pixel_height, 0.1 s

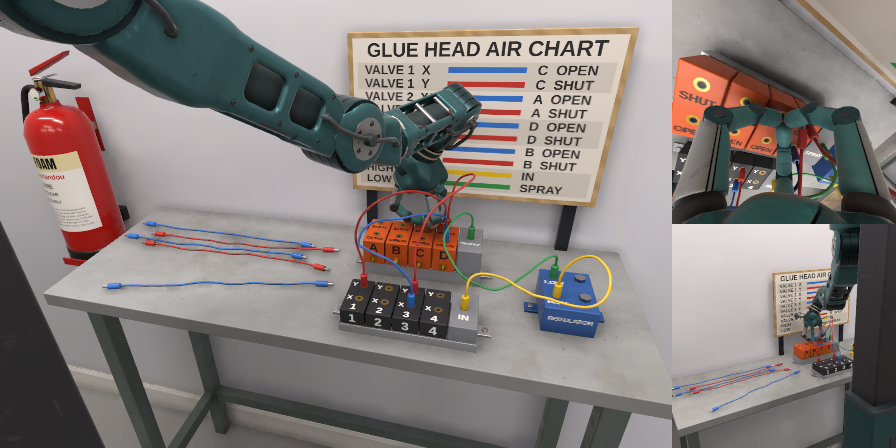R 154 446 790, 15 98 8, 95 -12 -30, 5, tips 0 -12 138, 9 5 137, -9 5 136. Base. Camera 534, -3 48 87, 100 5 0

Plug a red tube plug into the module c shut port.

R425212112500500500549t500477504i521512505m478513505
